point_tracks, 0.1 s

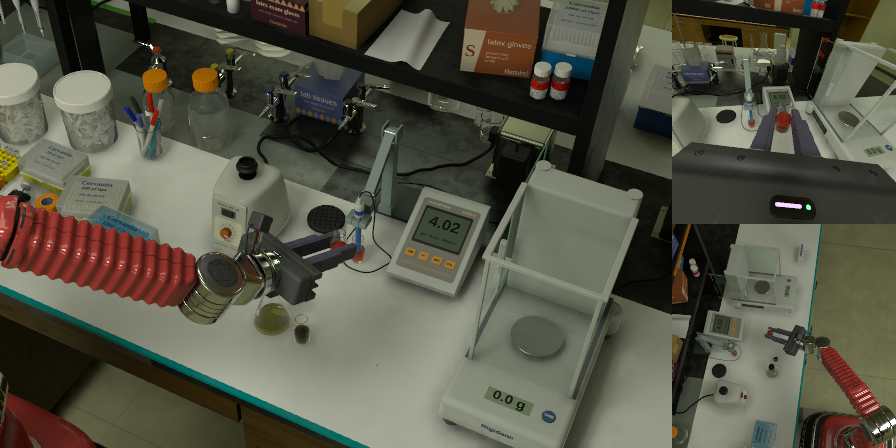R 7 34 1459, 65 -20 73, 71 51 -49, 26. Camera 2205, 1 -71 -71
0: (286.9, 261.9, 1.371)
1: (328.9, 237.0, 1.470)
2: (349.7, 252.3, 1.447)

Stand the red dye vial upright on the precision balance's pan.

0: (305.7, 249.2, 1.372)
1: (355.5, 232.8, 1.464)
2: (372.2, 249.4, 1.439)
